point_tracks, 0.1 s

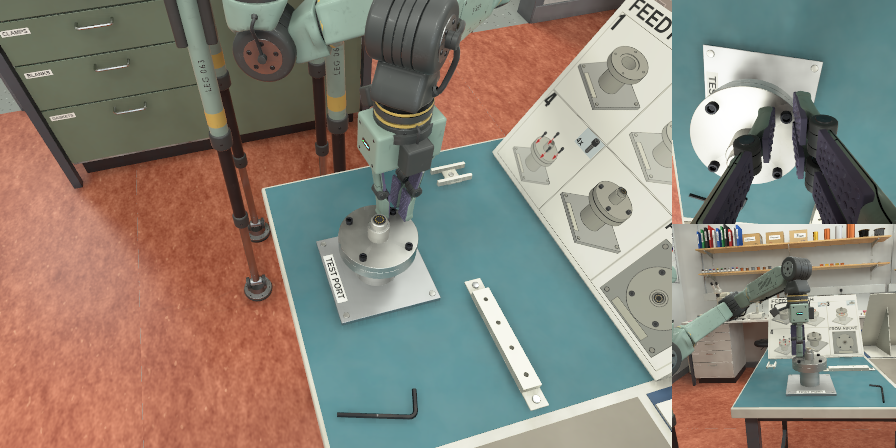R 74 -26 644, 2 62 78, 92 -32 23, 14. Base. Camera 591, -2 -63 -78
0: (399.1, 133.0, 0.550)
1: (379.6, 207.0, 0.640)
2: (403.0, 199.0, 0.648)
base: (0.000, 0.000, 0.000)

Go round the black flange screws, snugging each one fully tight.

0: (399.4, 131.4, 0.548)
1: (379.2, 206.1, 0.638)
2: (403.8, 197.5, 0.646)
